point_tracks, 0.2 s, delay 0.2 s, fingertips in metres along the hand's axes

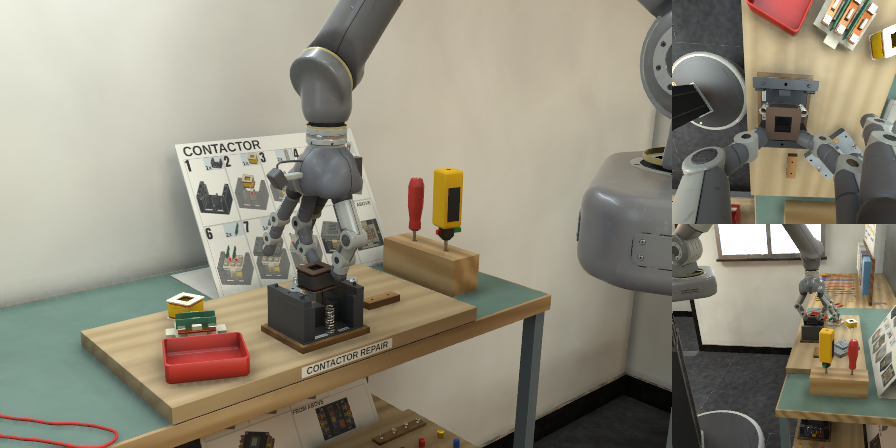R -16 55 1115, -1 96 26, -63 -21 74, 36, tips 0 -33 175, 30 106 171, 0 26 177, -30 103 173. Base. Camera 1321, 1 -97 -25
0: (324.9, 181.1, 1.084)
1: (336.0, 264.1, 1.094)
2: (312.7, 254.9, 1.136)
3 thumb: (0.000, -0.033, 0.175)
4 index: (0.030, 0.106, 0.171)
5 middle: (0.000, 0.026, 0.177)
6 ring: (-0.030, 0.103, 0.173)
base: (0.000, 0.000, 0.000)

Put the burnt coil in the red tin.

0: (300.3, 165.3, 1.051)
1: (310.2, 249.3, 1.070)
2: (289.8, 243.5, 1.096)
3 thumb: (0.000, -0.004, 0.164)
4 index: (0.030, 0.098, 0.175)
5 middle: (0.000, -0.019, 0.155)
6 ring: (-0.030, 0.095, 0.176)
